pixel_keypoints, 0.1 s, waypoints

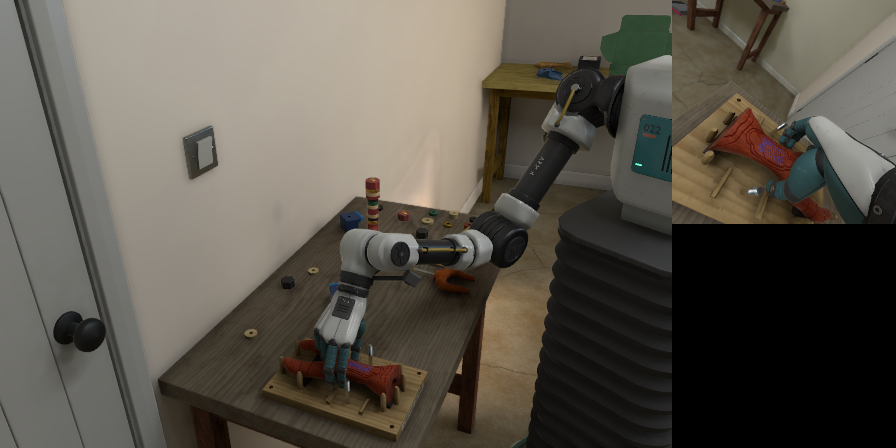R 19 265 1046, -1 90 44, -43 39 -81, 58, tips 15 10 124, 24 83 126, 6 83 125, -10 40 65, -22 40 57. Base. Camera 755, -4 -90 -44

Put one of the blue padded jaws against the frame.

R510628499520688503499732492t500490500i500510500m500510500r500500501l501500502 B500500501
